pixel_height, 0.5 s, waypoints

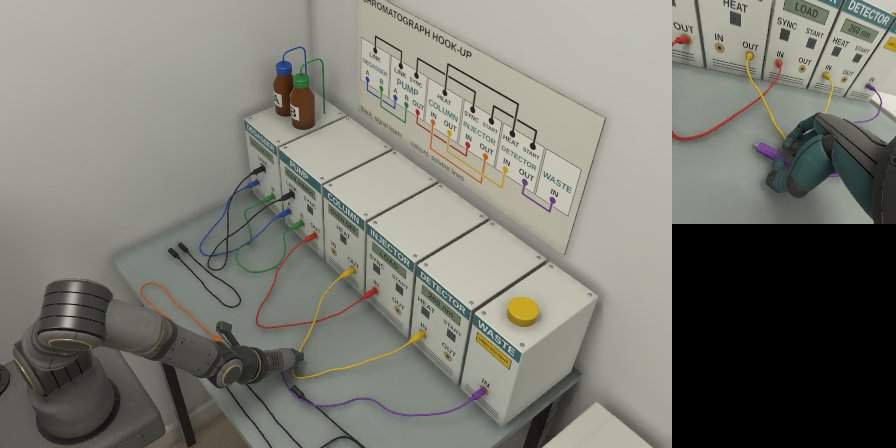R -127 1154 827, -9 88 46, 98 0 17, 9, tips 15 24 90, 15 55 91, 6 37 62. Base. Camera 1163, -1 68 73, 100 1 0

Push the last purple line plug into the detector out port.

R279360000498500499501t500500500i500500500m500500500 B500500500
